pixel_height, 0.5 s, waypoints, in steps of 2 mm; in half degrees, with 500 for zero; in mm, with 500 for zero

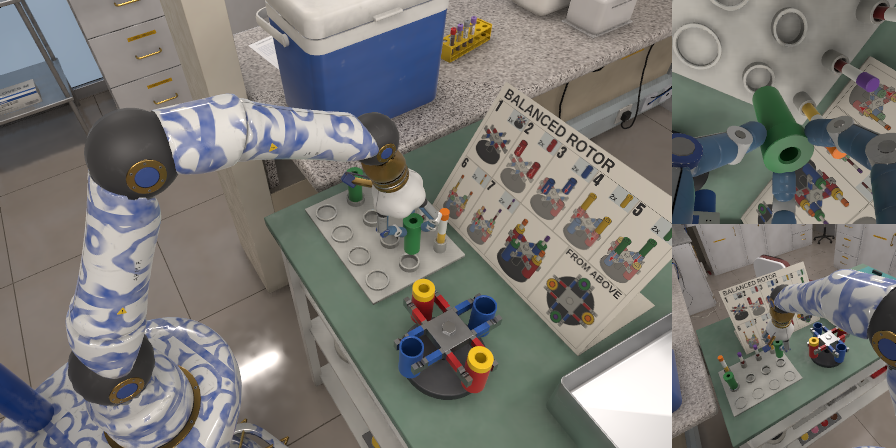R 88 718 614, 27 95 18, 80 -33 51, 33, tips 0 -23 146, 22 12 146, -21 12 146. Camera 1741, -5 76 65, 100 7 0

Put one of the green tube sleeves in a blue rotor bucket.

R413223553499520503485t500508497i490495496m510495496
